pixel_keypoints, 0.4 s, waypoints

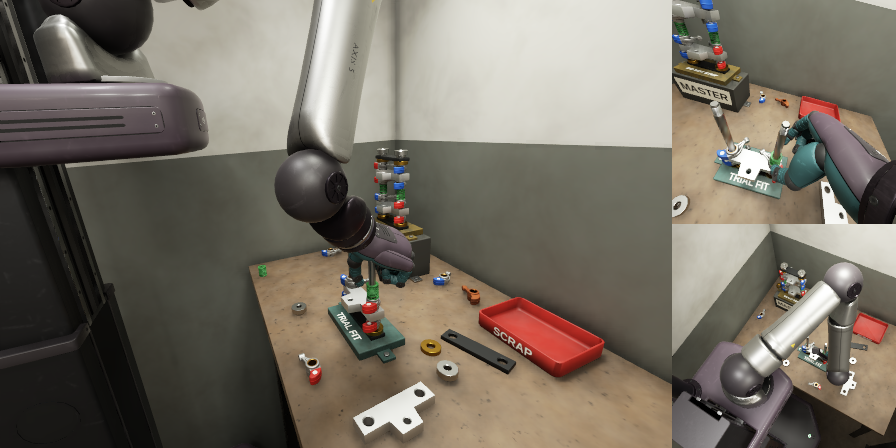R 63 87 501, -7 74 67, 96 -14 26, 21, tips 15 21 124, 15 72 125, 6 44 73, -10 41 65, -21 39 58. Base. Camera 372, -6 -95 -30

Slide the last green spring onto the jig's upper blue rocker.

R558385425525496418547488438t500499500i500500500m500500502r500500501l500500501
